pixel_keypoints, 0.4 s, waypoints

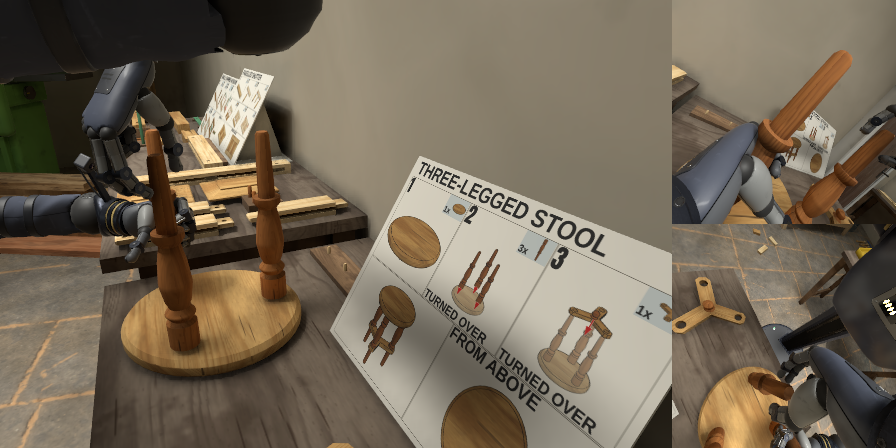R -219 -60 588, 25 75 61, -58 62 -52, 38, tips 15 21 124, 24 73 126, 6 73 125, -10 40 66, -21 39 60. L -239 15 735, 51 42 -75, -85 35 -39, 44, tips 0 28 112, 19 -31 80, 6 -32 77, -8 -25 78, -18 -30 93. Base. Camera 437, -2 -93 -37

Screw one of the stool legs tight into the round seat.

R269290501330416487313435514t501516497i500488499m500489498r500500499l500500499 L325470502324526503362506501t499500501i500500501m500499495r500500494l503500500 B500500499
